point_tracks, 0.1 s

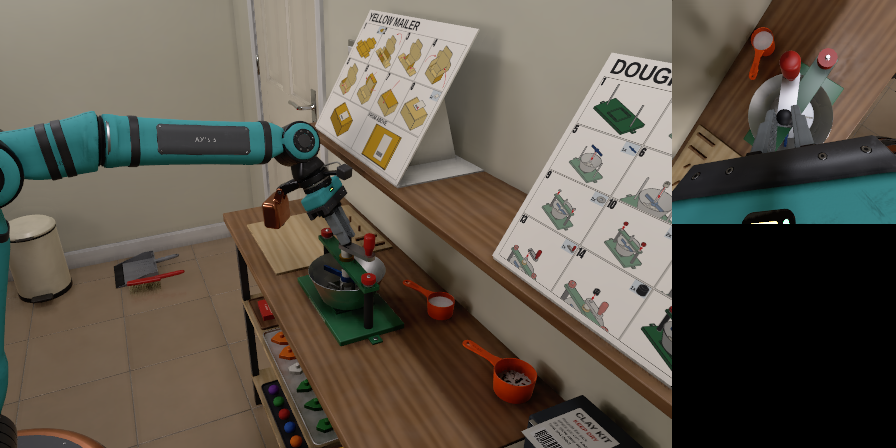R 22 25 1161, 48 85 23, -37 43 -83, 21. Base. Camera 722, -2 -89 -45
0: (318.2, 186.6, 1.134)
1: (348.4, 230.5, 1.178)
2: (341.8, 239.0, 1.145)
base: (0.000, 0.000, 0.000)

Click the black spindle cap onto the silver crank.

0: (318.8, 190.1, 1.137)
1: (347.0, 236.0, 1.173)
2: (343.8, 240.2, 1.156)
